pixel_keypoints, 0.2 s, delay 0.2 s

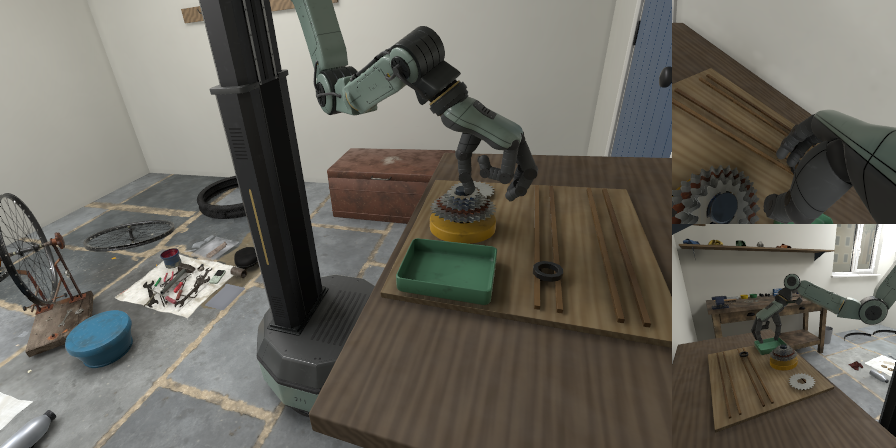R 277 -67 718, 13 87 48, 87 13 -47, 52, tips 19 20 149, 31 92 150, 8 92 150, -14 48 79. Base. Camera 1298, -12 -87 -48

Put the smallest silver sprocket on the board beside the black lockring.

R629336584607425579647430578t500500500r500500500 B500500500
